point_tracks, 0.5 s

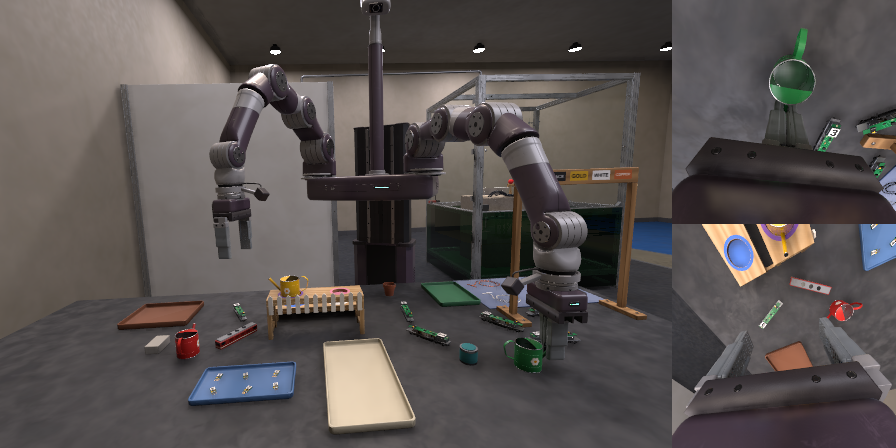R -245 61 779, 4 99 14, -20 14 -97, 94. L 399 233 585, 4 99 12, 2 -12 99, 5. Base. Camera 352, -3 -99 -13
0: (230.9, 198.8, 0.762)
1: (246.1, 243.0, 0.834)
2: (222.8, 253.2, 0.724)
10: (554.2, 286.5, 0.570)
11: (547.0, 346.1, 0.597)
12: (556.0, 353.1, 0.572)
base: (0.000, 0.000, 0.000)

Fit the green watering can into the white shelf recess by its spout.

0: (230.8, 198.8, 0.762)
1: (246.1, 243.0, 0.834)
2: (222.7, 253.2, 0.724)
10: (553.9, 285.6, 0.570)
11: (547.4, 345.8, 0.595)
12: (554.6, 351.5, 0.575)
